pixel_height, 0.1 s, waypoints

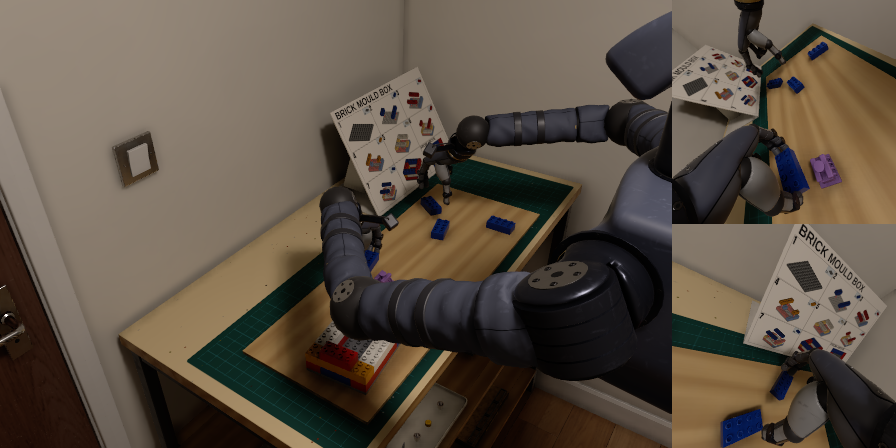R 217 749 1277, 0 100 -1, -46 1 89, 80, tips 15 -1 124, 23 94 125, 7 94 125, -10 40 66, -21 39 60. L 39 790 1063, 0 100 0, -42 0 -91, 59, tips 15 -9 125, 24 -83 125, 6 -83 125, -10 -40 65, -21 -39 59. Camera 852, -2 55 84, 100 4 0

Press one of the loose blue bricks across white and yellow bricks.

R431190066501517499501t500500500i500500500m500500500r500500500l500500500 L352266104500499500485t502466493i499519497m499517496r500500496l501499496
